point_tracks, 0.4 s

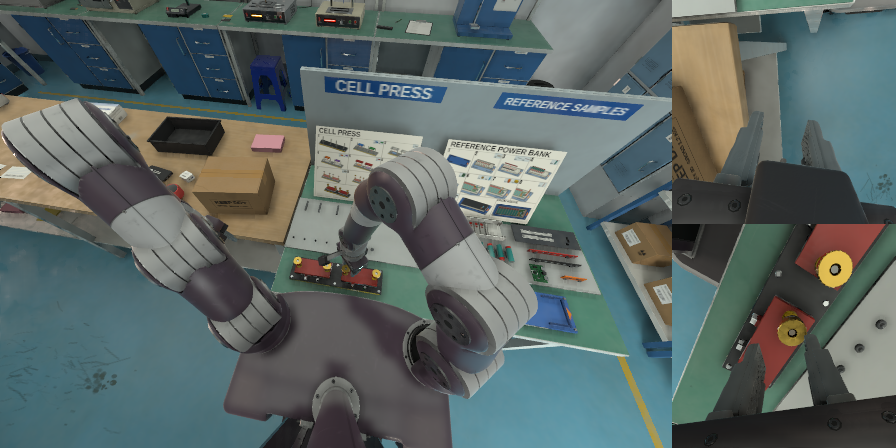R 49 141 742, 1 52 86, -52 -73 45, 39. L -349 69 723, 12 41 91, -39 86 -33, 39. Base. Camera 1641, 0 -53 -85
0: (351.5, 250.9, 0.639)
1: (354.7, 273.0, 0.729)
2: (344.9, 258.6, 0.755)
10: (202.2, 230.3, 0.614)
11: (221.6, 252.6, 0.713)
12: (231.7, 236.3, 0.733)
base: (0.000, 0.000, 0.000)

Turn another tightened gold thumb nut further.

0: (359.0, 251.8, 0.637)
1: (364.5, 267.7, 0.737)
2: (346.8, 265.6, 0.741)
10: (202.3, 230.2, 0.615)
11: (221.6, 252.5, 0.713)
12: (231.7, 236.2, 0.733)
